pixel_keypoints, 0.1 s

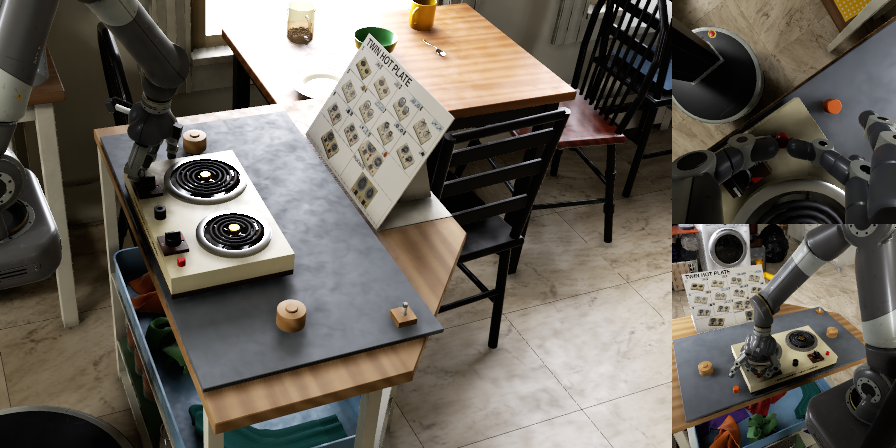R -419 -117 1959, -29 71 64, 25 -59 77, 8, tips 0 -18 158, 30 95 176, 0 13 160, -30 94 177. Base. Camera 2050, 8 -80 -59

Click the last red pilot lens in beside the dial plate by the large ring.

R316351499305420500309412497t500512494i500500500m500481489r500500500 B500500500
